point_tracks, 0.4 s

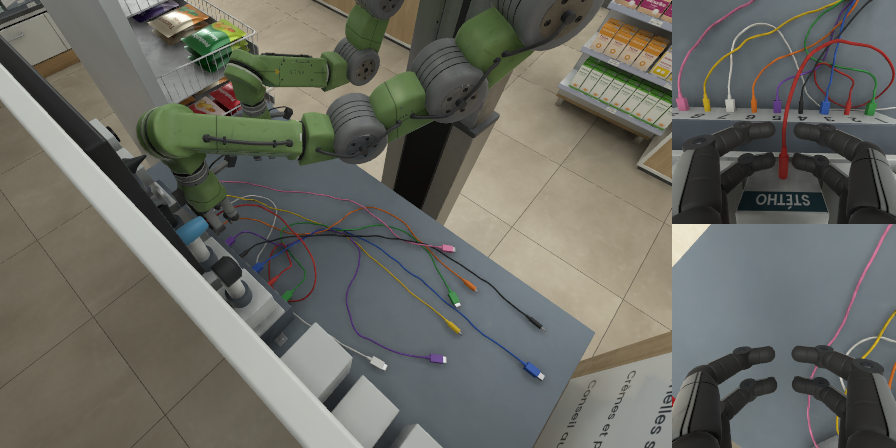R -198 -203 1000, -1 52 86, 20 84 -51, 15, tips 19 -16 130, 18 16 130, -18 16 131, -18 -16 131. L -257 -12 774, 0 52 86, 73 58 -35, 17, tips 18 17 130, 18 -17 130, -18 -16 131, -18 16 130. Base. Camera 821, 1 -52 -85
0: (255.8, 116.7, 0.898)
1: (263.1, 145.3, 1.009)
2: (264.3, 154.7, 0.991)
3: (0.019, -0.016, 0.130)
4: (0.018, 0.016, 0.130)
5: (-0.018, 0.016, 0.131)
6: (-0.018, -0.016, 0.131)
10: (197.3, 183.3, 0.671)
11: (220.8, 222.5, 0.767)
12: (210.2, 212.5, 0.780)
13: (0.018, 0.017, 0.130)
14: (0.018, -0.017, 0.130)
15: (-0.018, -0.016, 0.131)
16: (-0.018, 0.016, 0.130)
base: (0.000, 0.000, 0.000)

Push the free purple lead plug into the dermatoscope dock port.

0: (255.9, 116.7, 0.898)
1: (263.2, 145.3, 1.009)
2: (264.4, 154.6, 0.991)
4: (0.018, 0.015, 0.130)
10: (196.6, 178.8, 0.663)
11: (220.2, 218.8, 0.760)
12: (210.0, 209.2, 0.772)
13: (0.019, 0.016, 0.130)
14: (0.018, -0.016, 0.130)
15: (-0.018, -0.015, 0.131)
16: (-0.018, 0.015, 0.131)
